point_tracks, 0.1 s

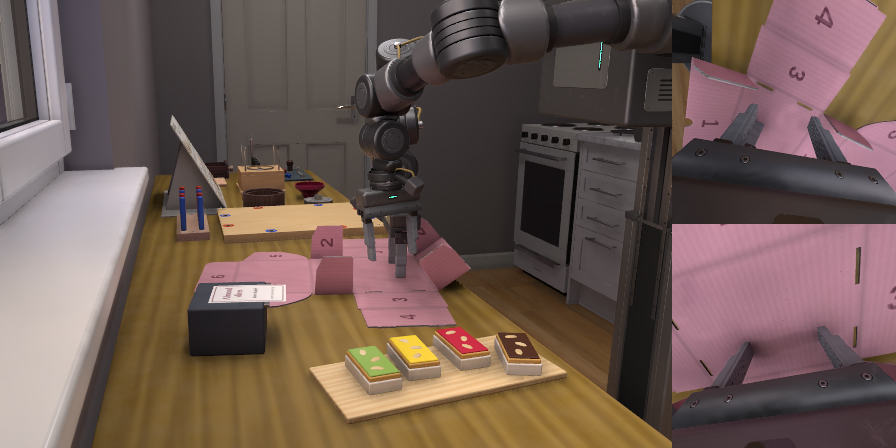R 127 85 1315, 0 97 23, -6 -23 97, 90. L 105 49 1177, 9 97 24, -95 16 -26, 70. Camera 1206, 0 -97 -23
0: (397.3, 207.7, 1.287)
1: (399.8, 271.8, 1.262)
2: (391.9, 256.2, 1.368)
10: (386.4, 186.6, 1.149)
11: (368.6, 253.4, 1.166)
12: (413.4, 245.4, 1.189)

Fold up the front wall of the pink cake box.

0: (400.0, 190.4, 1.287)
1: (399.7, 252.0, 1.277)
2: (394.3, 241.9, 1.353)
10: (383.7, 187.7, 1.151)
11: (367.7, 254.9, 1.167)
12: (412.4, 245.6, 1.190)
